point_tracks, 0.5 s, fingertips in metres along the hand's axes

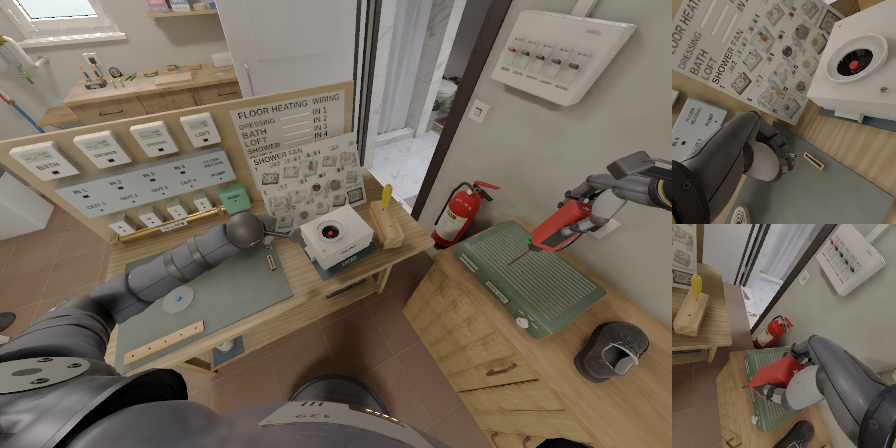R 454 -6 432, 0 64 77, 28 -74 62, 35, tips 27 22 124, 20 73 126, 3 71 125, -13 63 121, -28 67 109. L -204 58 685, -18 63 76, -4 76 -65, 0, tips 15 -34 124, 16 -55 125, 6 -44 71, -10 -41 63, -21 -39 57. Base. Head 8 50. Camera 717, 0 -64 -77
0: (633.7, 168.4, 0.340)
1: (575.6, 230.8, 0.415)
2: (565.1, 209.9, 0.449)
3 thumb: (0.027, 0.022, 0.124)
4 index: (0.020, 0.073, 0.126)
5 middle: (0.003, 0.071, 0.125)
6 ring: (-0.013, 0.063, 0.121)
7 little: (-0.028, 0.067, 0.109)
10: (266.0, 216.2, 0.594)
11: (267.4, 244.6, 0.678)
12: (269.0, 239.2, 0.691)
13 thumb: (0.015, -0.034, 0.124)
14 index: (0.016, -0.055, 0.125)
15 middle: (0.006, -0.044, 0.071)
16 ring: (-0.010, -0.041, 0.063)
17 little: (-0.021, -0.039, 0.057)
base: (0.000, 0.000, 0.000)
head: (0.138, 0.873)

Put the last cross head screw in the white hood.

0: (634.5, 167.9, 0.339)
1: (574.4, 227.4, 0.419)
2: (566.8, 212.3, 0.443)
3 thumb: (0.025, 0.038, 0.121)
4 index: (0.020, 0.061, 0.124)
5 middle: (0.003, 0.068, 0.124)
6 ring: (-0.012, 0.062, 0.120)
10: (304.3, 197.2, 0.640)
11: (300.9, 225.1, 0.727)
12: (302.8, 220.4, 0.740)
13 thumb: (0.015, -0.037, 0.123)
14 index: (0.016, -0.053, 0.124)
